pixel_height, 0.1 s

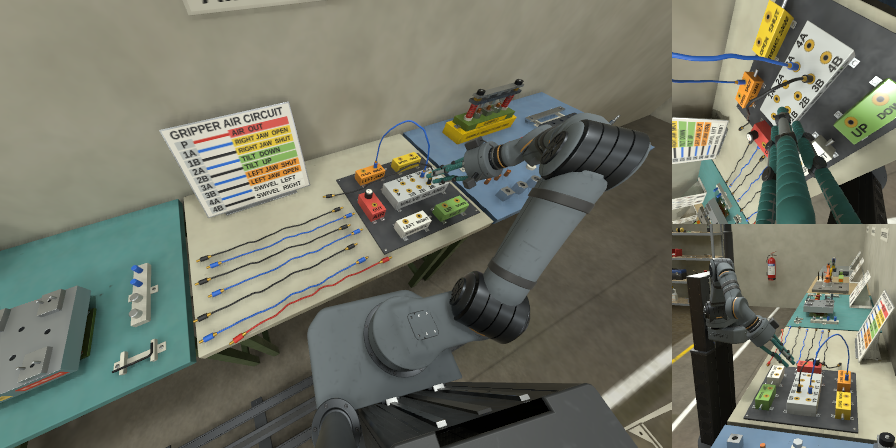R 350 555 597, -46 76 46, 89 36 28, 25. Base. Head -13 55. Camera 715, 0 82 57, 100 0 0

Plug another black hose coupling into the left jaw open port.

R420176164495497503500 B500500500
